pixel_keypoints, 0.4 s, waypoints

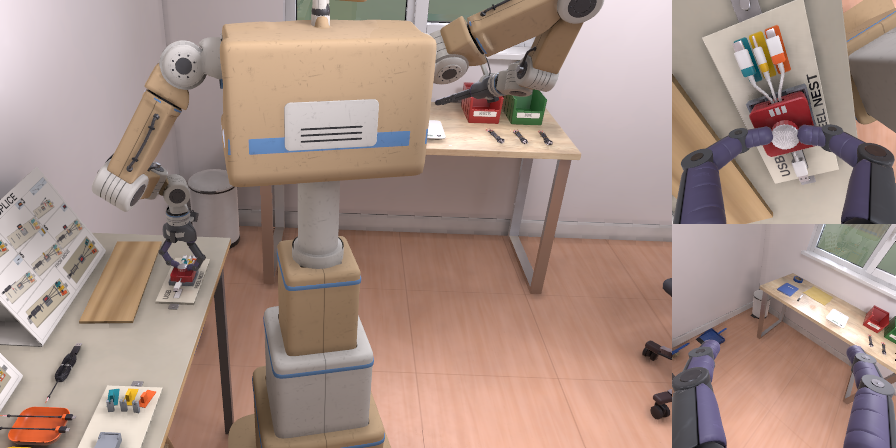R 340 -357 1737, -42 -6 90, 83 -42 36, 126, tips 0 -74 146, 0 74 147. L -412 121 1722, -3 87 49, 96 17 -24, 21, tips 0 20 130, 0 -17 130. Base. Camera 1001, 3 -87 -49

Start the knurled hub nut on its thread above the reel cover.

R651294500 L344508500349570497347562504t500493497i500512493 B500500500
